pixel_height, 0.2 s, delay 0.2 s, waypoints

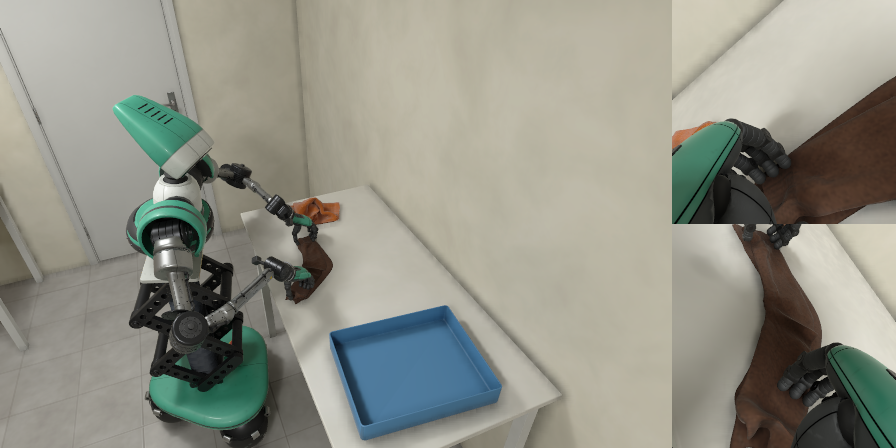R -173 1098 1172, 0 100 1, 51 -1 86, 56, tips 15 11 124, 21 82 125, 4 82 125, -12 81 122, -28 84 109. L -158 1098 1471, 0 100 0, -91 0 -41, 51, tips 15 -13 124, 21 -80 125, 4 -80 125, -12 -80 122, -28 -81 110. Base. Camera 1123, -2 57 82, 100 3 0

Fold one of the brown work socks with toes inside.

R295290026500500500501t500501500i500501500m501500501r500501500l500501500 L304239025500500500499t500499500i500500500m500500501r500500501l500499500 B500500500
